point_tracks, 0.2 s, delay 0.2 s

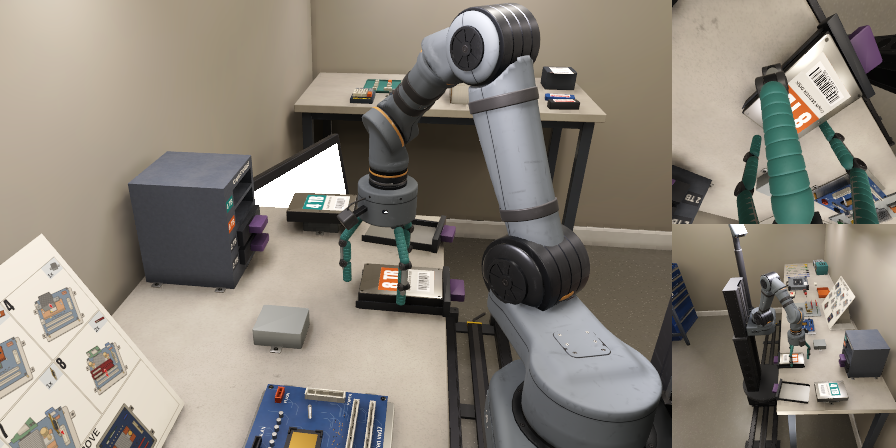R 87 105 1039, 0 88 47, 99 7 -13, 118. Base. Camera 592, -1 -89 -45
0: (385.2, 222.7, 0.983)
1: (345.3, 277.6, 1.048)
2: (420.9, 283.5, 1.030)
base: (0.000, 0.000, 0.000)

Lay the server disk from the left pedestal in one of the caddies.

0: (412.7, 204.2, 0.960)
1: (361.0, 255.4, 1.021)
2: (435.1, 271.1, 1.014)
